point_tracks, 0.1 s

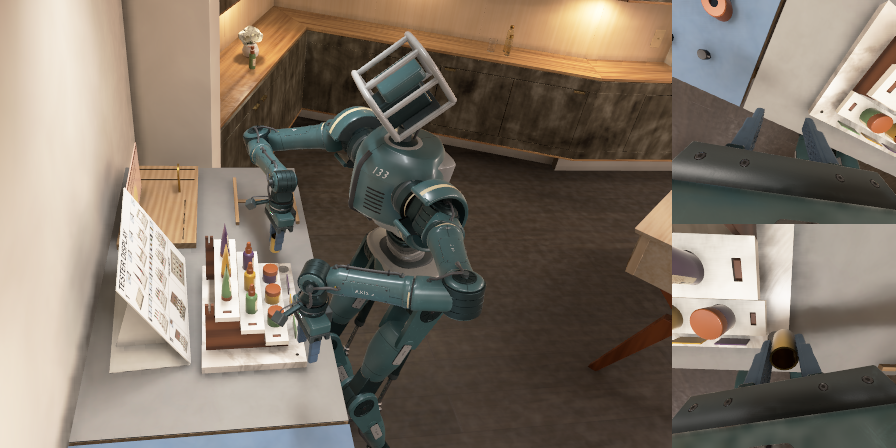R -176 54 1799, -16 82 56, -41 -57 71, 31. L -65 279 1398, -10 81 58, -41 -56 72, 54. Base. Camera 1188, 10 -81 -58
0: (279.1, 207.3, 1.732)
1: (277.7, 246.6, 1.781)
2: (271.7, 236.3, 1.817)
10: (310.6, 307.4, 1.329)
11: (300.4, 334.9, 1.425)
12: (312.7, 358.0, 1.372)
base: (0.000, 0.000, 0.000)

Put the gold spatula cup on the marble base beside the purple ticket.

0: (285.0, 209.2, 1.726)
1: (280.4, 245.3, 1.785)
2: (279.1, 241.1, 1.801)
10: (310.6, 307.5, 1.329)
11: (300.4, 335.0, 1.425)
12: (312.6, 358.1, 1.372)
